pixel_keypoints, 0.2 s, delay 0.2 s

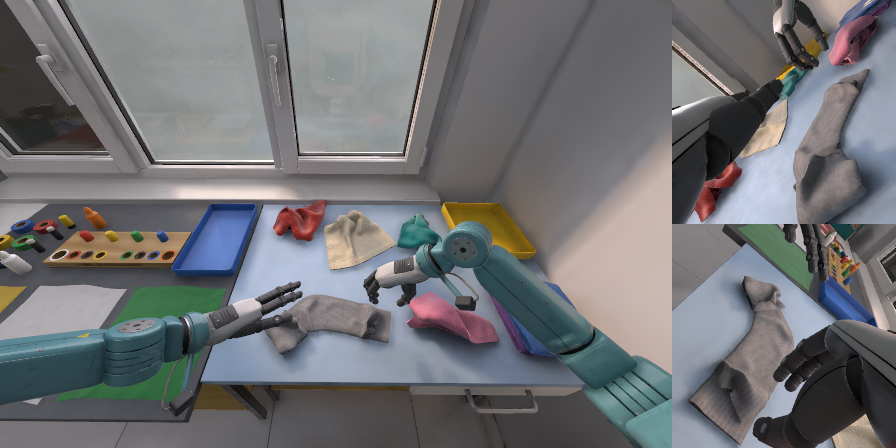R 117 171 549, 0 73 68, -98 -14 15, 40, tips 15 19 124, 21 74 125, 4 75 126. L -147 218 513, 25 53 81, -71 67 -22, 30, tips 58 -103 75, 27 -143 97, 4 -153 102. Base. Head 0 43. Camera 1302, 0 -73 -68

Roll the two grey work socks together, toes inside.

R560563500562615501538608499t500500500i500500500m500499500 L396632500408684486450622514t468608550i494536527m500543523 B500500500
